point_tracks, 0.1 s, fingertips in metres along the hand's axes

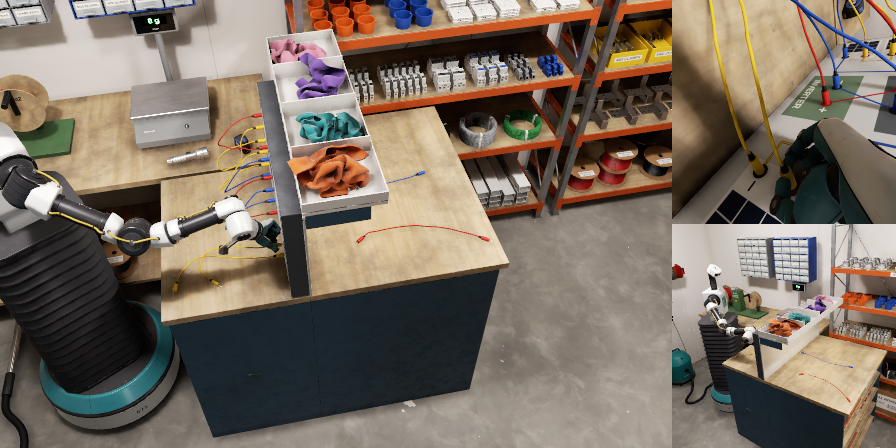R -185 75 2087, 66 56 50, -19 -51 84, 0, tips 18 36 105, 19 57 108, 6 46 63, -10 43 56, -22 42 51. Base. Camera 1691, -3 -68 -73
0: (251.2, 225.3, 2.027)
1: (278.3, 247.8, 2.078)
2: (277.6, 244.4, 2.095)
3 thumb: (0.018, 0.036, 0.105)
4 index: (0.019, 0.057, 0.108)
5 middle: (0.006, 0.046, 0.063)
6 ring: (-0.010, 0.043, 0.056)
7 little: (-0.022, 0.042, 0.051)
base: (0.000, 0.000, 0.000)

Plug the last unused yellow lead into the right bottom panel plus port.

0: (252.1, 224.3, 2.026)
1: (279.3, 246.7, 2.077)
2: (278.6, 243.4, 2.094)
3 thumb: (0.020, 0.059, 0.090)
4 index: (0.024, 0.034, 0.090)
6 ring: (-0.010, 0.043, 0.055)
